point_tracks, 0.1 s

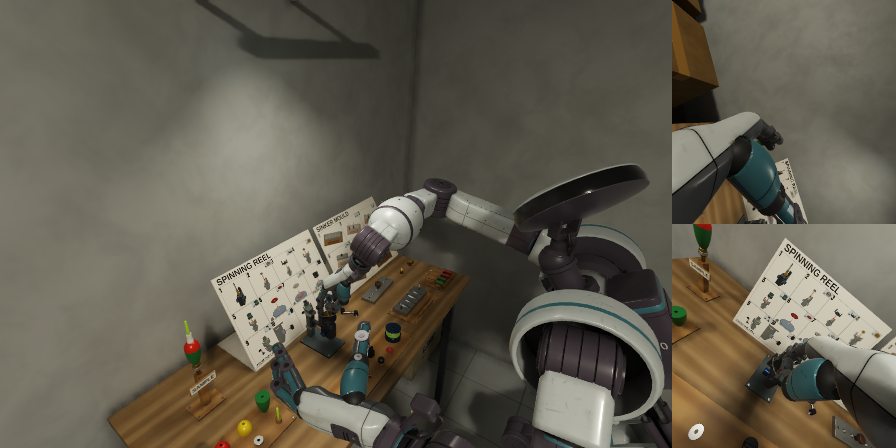R 26 263 1038, 19 92 35, -81 -5 58, 0, tips 45 96 117, 40 136 149, 7 50 80. L -23 194 566, -14 -51 85, 96 -28 -1, 119, tips 21 14 152, 30 -130 154, 6 -130 154. Base. Camera 817, -3 -91 -41
0: (336.0, 276.4, 0.995)
1: (346.4, 311.8, 1.032)
2: (340.9, 310.5, 1.044)
3: (0.045, 0.096, 0.117)
4: (0.040, 0.136, 0.149)
5: (0.007, 0.050, 0.080)
10: (330.8, 414.6, 0.464)
11: (362.2, 330.3, 0.565)
12: (280.1, 354.2, 0.566)
13: (0.021, 0.014, 0.152)
14: (0.030, -0.130, 0.154)
15: (0.006, -0.130, 0.154)
base: (0.000, 0.000, 0.000)

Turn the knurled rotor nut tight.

0: (338.7, 276.9, 1.001)
1: (348.9, 312.1, 1.038)
2: (343.4, 310.7, 1.049)
3: (0.044, 0.096, 0.118)
10: (330.9, 414.6, 0.464)
11: (362.3, 330.3, 0.565)
12: (280.2, 354.2, 0.566)
13: (0.021, 0.013, 0.152)
